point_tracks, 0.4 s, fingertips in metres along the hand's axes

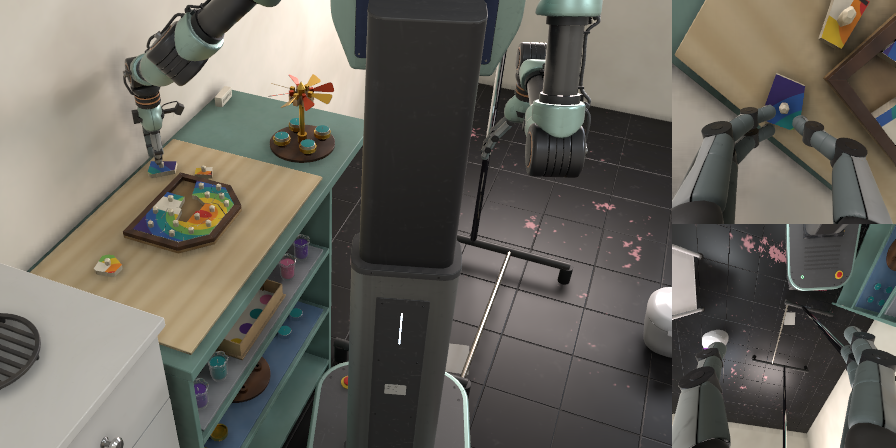R 414 -162 1768, -1 78 63, -100 -7 7, 126, tips 0 -75 146, 12 74 147, -12 74 147. L -449 -174 1944, -1 77 63, 35 60 -72, 19, tips 0 18 146, 12 -17 147, -12 -17 147. Base. Camera 1955, 1 -78 -63
0: (525.3, 106.0, 1.692)
1: (549.2, 153.9, 1.763)
2: (484.3, 150.0, 1.773)
3 thumb: (0.000, -0.075, 0.146)
4 index: (0.012, 0.074, 0.147)
5 middle: (-0.012, 0.074, 0.147)
10: (149.1, 112.1, 1.868)
11: (157.2, 157.7, 1.930)
12: (154.4, 149.5, 1.958)
13 thumb: (0.000, 0.018, 0.146)
14 index: (0.012, -0.017, 0.147)
15 middle: (-0.012, -0.017, 0.147)
base: (0.000, 0.000, 0.000)

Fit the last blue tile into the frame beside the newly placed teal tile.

0: (525.3, 106.0, 1.693)
1: (549.3, 153.9, 1.763)
2: (484.4, 149.9, 1.773)
10: (149.9, 116.6, 1.876)
11: (157.9, 161.9, 1.938)
12: (155.1, 153.5, 1.966)
